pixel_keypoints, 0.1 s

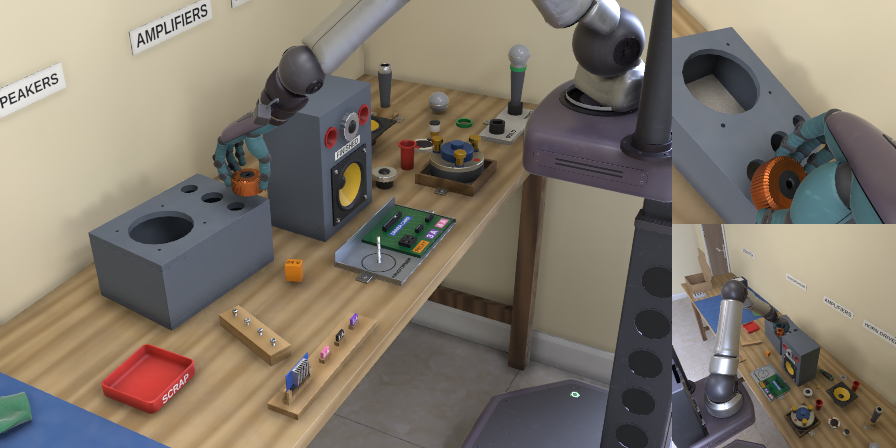R -159 -76 1523, 3 86 51, -94 -15 31, 48, tips 16 12 125, 21 74 125, 3 76 125, -13 70 122, -28 70 109. Base. Camera 1691, -3 -86 -51

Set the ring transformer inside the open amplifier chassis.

R443352494462449497433443493t501530494i499484496m501488497r501496499l500500500 B500500500
